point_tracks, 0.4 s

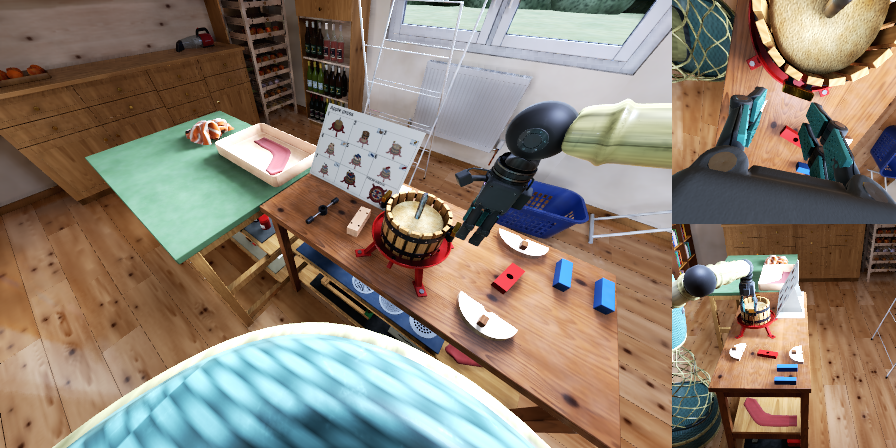R 323 7 528, 0 67 74, 57 -61 55, 54. Camera 1375, 0 -67 -74
0: (500.1, 185.8, 0.438)
1: (468.0, 236.2, 0.507)
2: (475.6, 216.7, 0.548)

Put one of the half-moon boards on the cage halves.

0: (520.1, 199.6, 0.410)
1: (488.8, 252.9, 0.475)
2: (484.9, 228.1, 0.522)
